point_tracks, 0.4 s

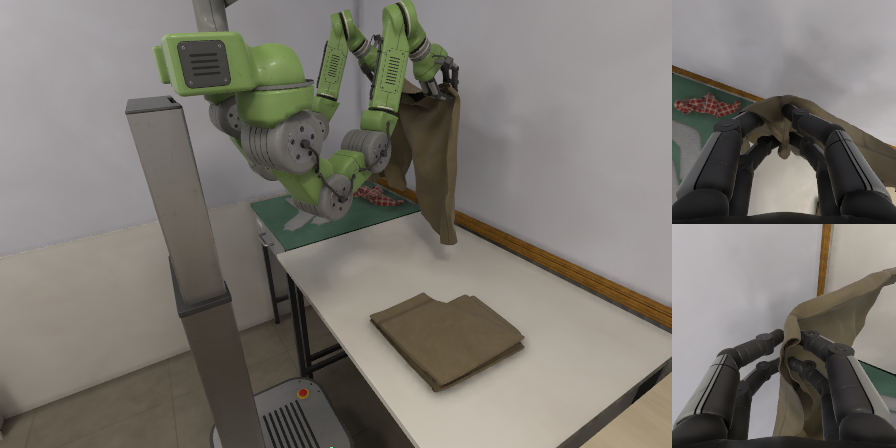R 315 -375 981, 66 39 64, -57 82 8, 0, tips 19 -6 145, 18 10 146, -18 10 145, -18 -5 144. L 190 -478 1191, 68 44 59, 63 7 -77, 0, tips 19 4 147, 18 -12 147, -18 -5 147, -18 10 148. Base. Camera 684, -6 -89 -44
0: (426.1, 59.7, 0.905)
1: (449.3, 86.3, 0.981)
2: (445.1, 92.3, 0.982)
3: (0.019, -0.006, 0.145)
4: (0.018, 0.010, 0.146)
5: (-0.018, 0.010, 0.145)
6: (-0.018, -0.005, 0.144)
10: (369.0, 57.4, 1.120)
11: (393.1, 82.0, 1.184)
12: (388.6, 83.4, 1.199)
13: (0.019, 0.004, 0.147)
14: (0.018, -0.012, 0.147)
15: (-0.018, -0.005, 0.147)
16: (-0.018, 0.010, 0.148)
base: (0.000, 0.000, 0.000)

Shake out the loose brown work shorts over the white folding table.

0: (426.0, 59.6, 0.904)
1: (449.3, 86.1, 0.980)
2: (445.1, 92.2, 0.982)
3: (0.018, 0.017, 0.131)
4: (0.018, -0.025, 0.123)
5: (-0.018, -0.022, 0.125)
6: (-0.018, 0.025, 0.124)
10: (369.0, 57.3, 1.120)
11: (393.0, 81.8, 1.184)
12: (388.6, 83.2, 1.199)
13: (0.019, -0.024, 0.129)
14: (0.018, 0.028, 0.120)
15: (-0.018, 0.033, 0.119)
16: (-0.018, -0.030, 0.120)
